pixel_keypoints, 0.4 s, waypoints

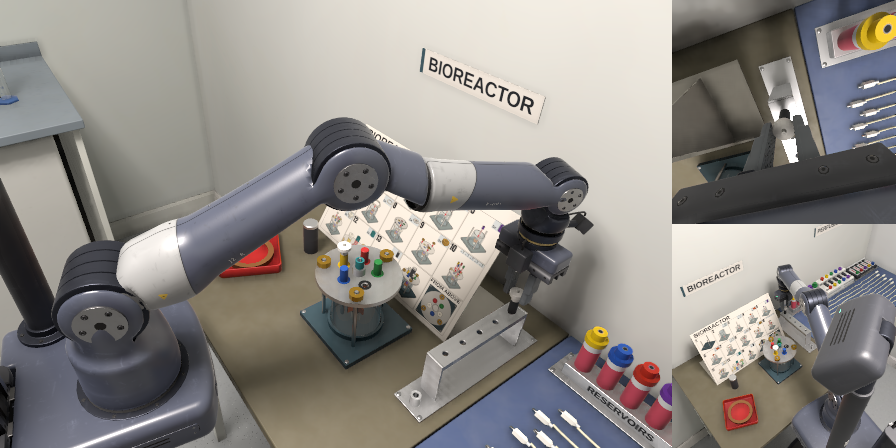R 324 120 882, -3 79 61, 57 51 -64, 25. Base. Camera 772, 2 -80 -60

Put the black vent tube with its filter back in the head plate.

R701476455673552457692571461
